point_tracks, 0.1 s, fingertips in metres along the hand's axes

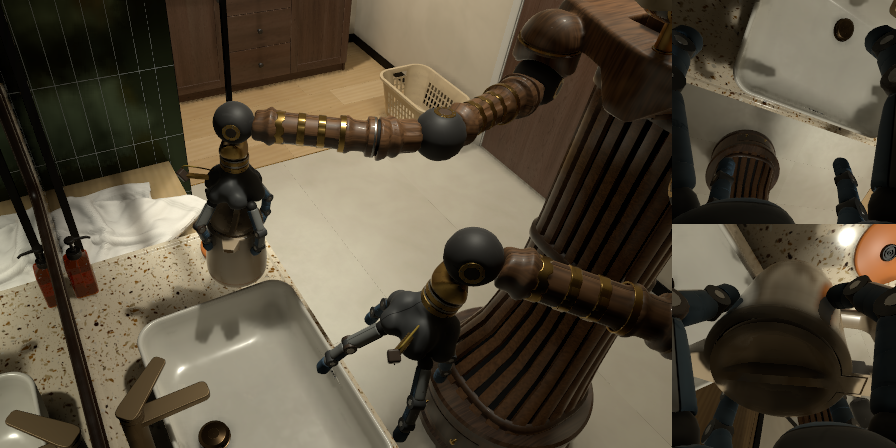R -229 15 1272, -11 75 65, 71 -40 58, 124, tips 0 -72 179, 70 -1 179, 0 72 179, -73 -1 179. L 83 245 936, -38 71 59, -91 -17 -37, 195, tips 0 110 179, 110 0 179, 0 -110 179, -110 0 179. Camera 1188, 7 -73 -68
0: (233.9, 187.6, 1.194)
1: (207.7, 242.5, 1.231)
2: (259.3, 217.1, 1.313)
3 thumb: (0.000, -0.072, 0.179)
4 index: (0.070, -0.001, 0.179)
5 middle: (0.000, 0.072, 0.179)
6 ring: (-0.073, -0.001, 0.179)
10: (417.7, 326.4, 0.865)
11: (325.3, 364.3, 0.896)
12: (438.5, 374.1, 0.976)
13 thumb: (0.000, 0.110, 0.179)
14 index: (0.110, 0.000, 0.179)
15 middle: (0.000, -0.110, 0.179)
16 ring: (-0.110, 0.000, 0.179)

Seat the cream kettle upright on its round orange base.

0: (235.8, 192.5, 1.173)
1: (217.1, 249.6, 1.211)
2: (255.3, 219.0, 1.295)
3 thumb: (0.000, -0.055, 0.177)
4 index: (0.037, 0.001, 0.172)
5 middle: (0.000, 0.039, 0.172)
6 ring: (-0.039, 0.000, 0.172)
10: (418.0, 326.3, 0.865)
11: (325.6, 364.1, 0.896)
12: (438.8, 374.0, 0.976)
